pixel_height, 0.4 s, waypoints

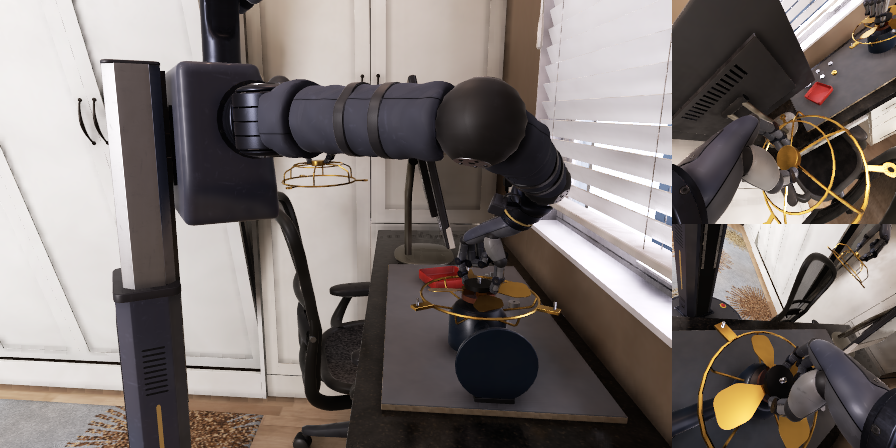R 258 310 828, 0 100 0, -61 0 79, 29, tips 15 16 124, 15 77 125, 6 44 69, -10 41 62, -21 40 55. L -54 129 1357, -1 100 0, -100 -1 8, 33, tips 15 -23 124, 23 -71 126, 7 -72 125, -10 -43 56, -22 -42 51. Base. Camera 454, 0 23 97, 100 2 0

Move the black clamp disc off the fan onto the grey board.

R478280146500500500499t500500500i500499500m500500500r499501499l500500500 L317158326500500500485t502481495i501509498m498511496r500500500l500500500 B500500500
